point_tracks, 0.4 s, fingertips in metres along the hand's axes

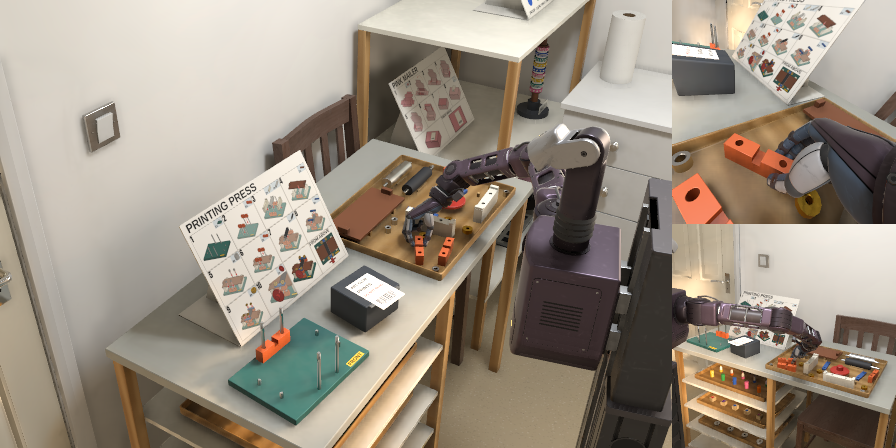R 214 47 1983, -3 99 14, -100 -4 5, 18, tips 13 23 105, 20 53 106, 5 53 106, -9 34 55, -18 33 50. Base. Camera 1153, 0 -84 -55
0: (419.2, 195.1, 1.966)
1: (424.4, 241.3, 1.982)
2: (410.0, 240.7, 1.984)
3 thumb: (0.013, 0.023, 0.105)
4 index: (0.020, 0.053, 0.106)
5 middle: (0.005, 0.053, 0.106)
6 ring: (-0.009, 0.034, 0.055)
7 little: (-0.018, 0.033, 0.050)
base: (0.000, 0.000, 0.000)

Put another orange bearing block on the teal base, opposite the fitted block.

0: (419.3, 195.2, 1.966)
1: (421.2, 241.3, 1.982)
2: (413.3, 241.0, 1.983)
3 thumb: (0.014, 0.041, 0.099)
4 index: (0.019, 0.044, 0.103)
5 middle: (0.005, 0.047, 0.103)
6 ring: (-0.009, 0.034, 0.052)
7 little: (-0.017, 0.033, 0.047)
